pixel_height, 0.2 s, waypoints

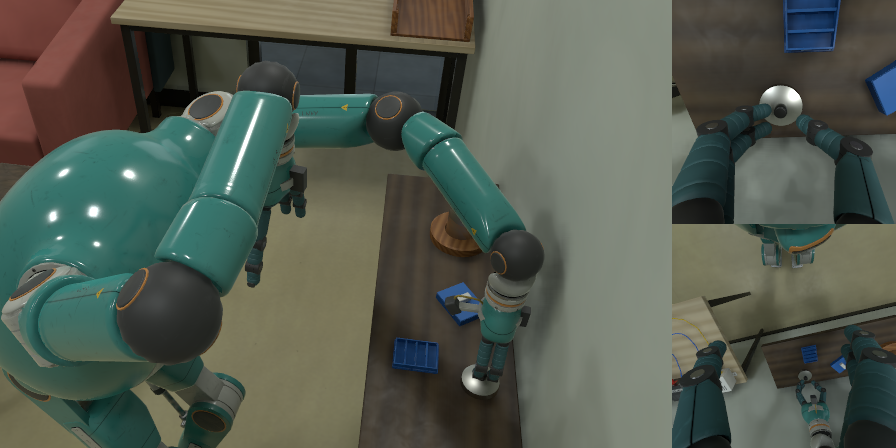R -67 653 694, 0 100 0, 31 0 95, 126, tips 0 -75 146, 12 74 147, -12 74 147. L 268 892 675, -1 100 -1, 22 1 98, 27, tips 0 22 145, 12 -22 147, -12 -21 146. Base. Camera 950, 2 67 74, 100 -3 0

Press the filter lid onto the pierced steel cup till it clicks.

L485359057500500500501t500500500i500500500m500500500 B500500500
